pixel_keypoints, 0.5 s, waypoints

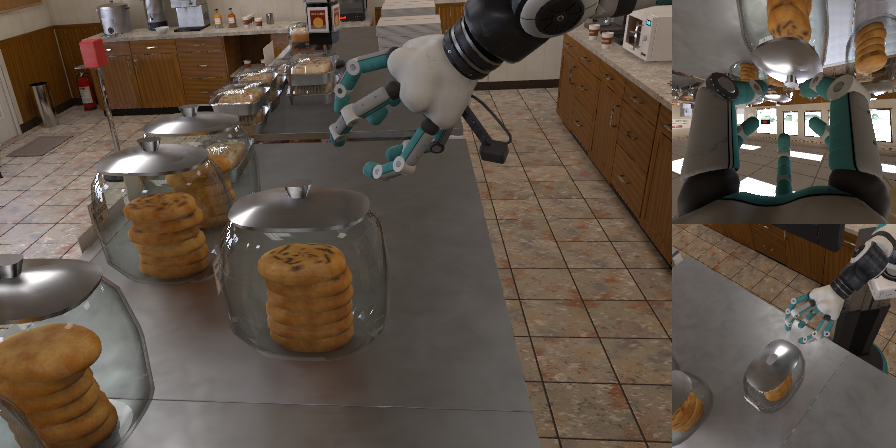R 37 -104 694, -60 42 68, -79 -41 -44, 70, tips 0 -43 147, 41 -13 146, 25 34 146, -25 35 146, -40 -13 147. Camera 537, -7 -89 -45

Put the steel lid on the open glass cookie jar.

R619276493570392495510334488t500499500i500499500m500500500r500500500l500500500
